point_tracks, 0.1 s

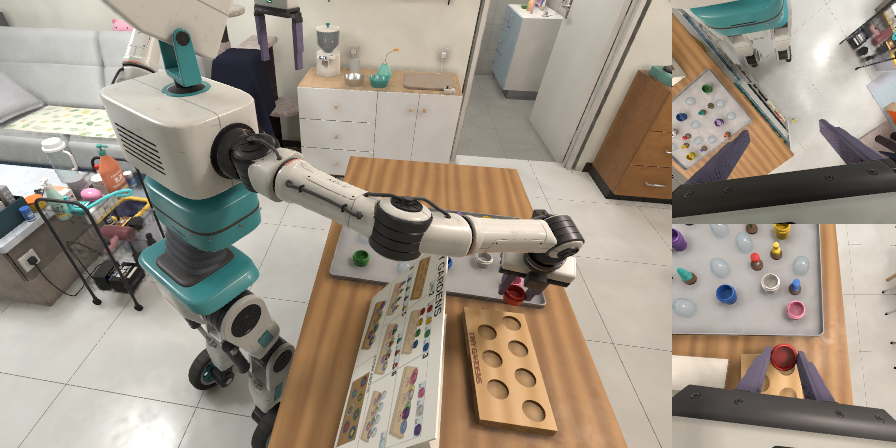R 419 158 870, 11 53 84, 95 20 -25, 47. L -158 -475 1082, 0 78 63, -77 -40 50, 128. Base. Camera 781, 0 -78 -63
0: (531.6, 268.8, 0.769)
1: (499.4, 287.1, 0.879)
2: (530.1, 294.2, 0.862)
10: (276.2, 12.4, 1.006)
11: (263.3, 54.8, 1.119)
12: (299.0, 64.0, 1.045)
base: (0.000, 0.000, 0.000)

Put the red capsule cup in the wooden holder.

0: (535.3, 279.5, 0.758)
1: (507.4, 296.7, 0.868)
2: (533.5, 305.5, 0.848)
10: (276.3, 12.4, 1.007)
11: (263.3, 54.8, 1.119)
12: (299.0, 64.0, 1.045)
